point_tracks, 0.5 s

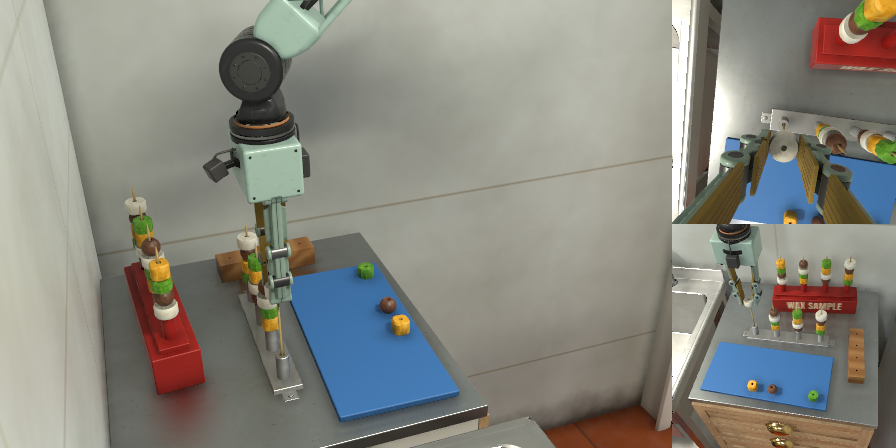R -92 86 1120, 4 88 47, -30 -44 85, 36. Camera 1689, -3 -88 -47
0: (268.7, 209.5, 1.064)
1: (279.3, 288.6, 1.097)
2: (270.8, 270.2, 1.144)

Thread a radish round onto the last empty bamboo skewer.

0: (273.5, 265.8, 1.109)
1: (282.8, 339.3, 1.143)
2: (275.1, 321.1, 1.187)
